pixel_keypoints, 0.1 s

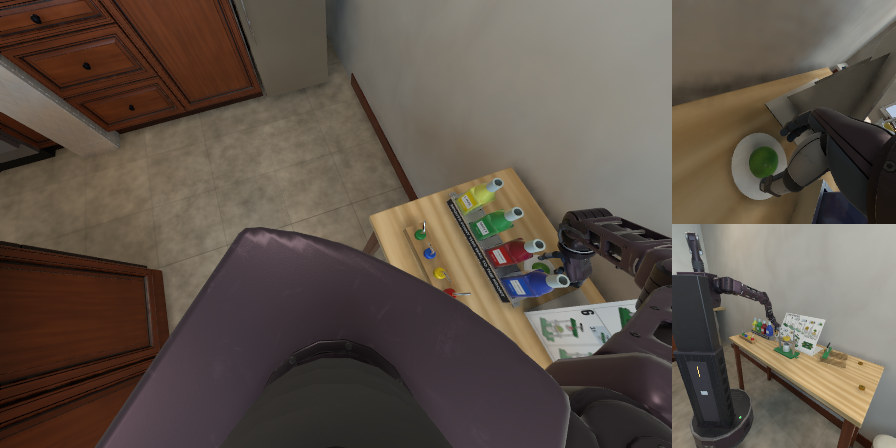R 605 124 625, 0 32 95, 58 78 -26, 60, tips 13 3 104, 20 76 105, 5 76 105, -8 33 55, -18 33 50. Base. Camera 682, 0 -32 -95

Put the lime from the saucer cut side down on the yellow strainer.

R761555505703549502724581506t500502500i500498500m500498500r500500500l501499501
